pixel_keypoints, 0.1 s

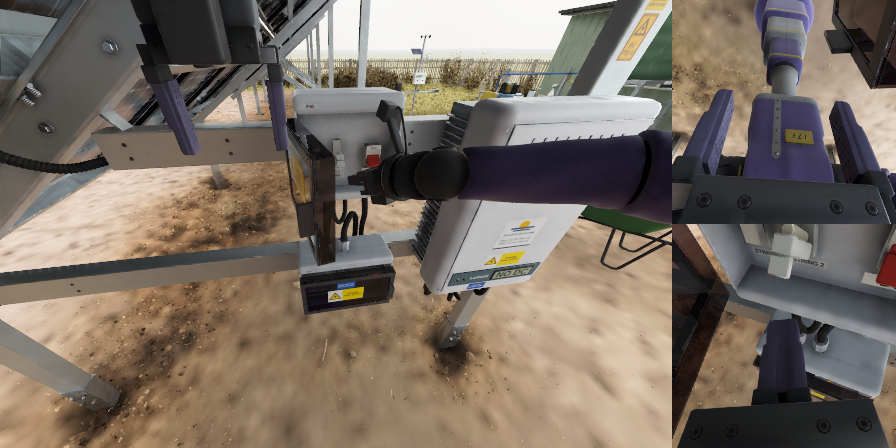R 37 -84 428, -53 -13 84, 82 -34 46, 0. L -90 -78 200, 0 80 59, 99 -9 13, 68. Camera 1557, 0 -80 -60

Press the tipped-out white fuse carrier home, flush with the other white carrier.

R567429501513436497523430504 L344097501449366501346372501
